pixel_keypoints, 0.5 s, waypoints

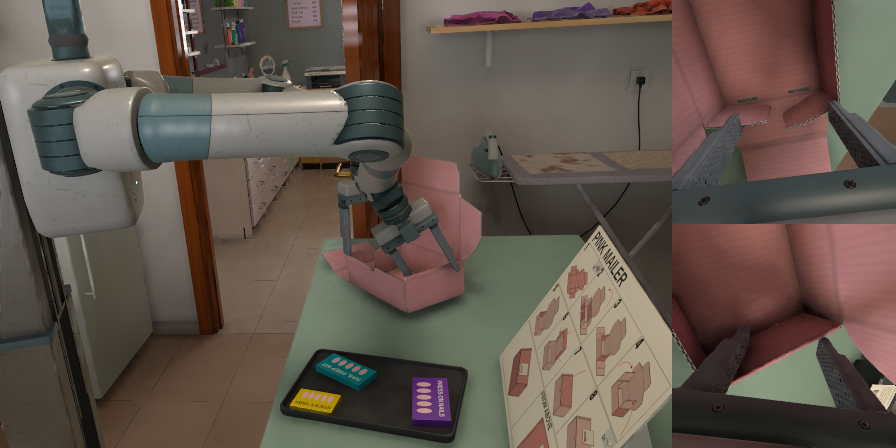R 215 112 1253, 52 78 35, 84 -53 -8, 80. L 78 50 1433, 5 94 33, -88 20 -43, 103. Base. Camera 610, -6 -94 -33

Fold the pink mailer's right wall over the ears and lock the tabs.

R571527499580608500613567513 L530467503509546502554528505 B500500500
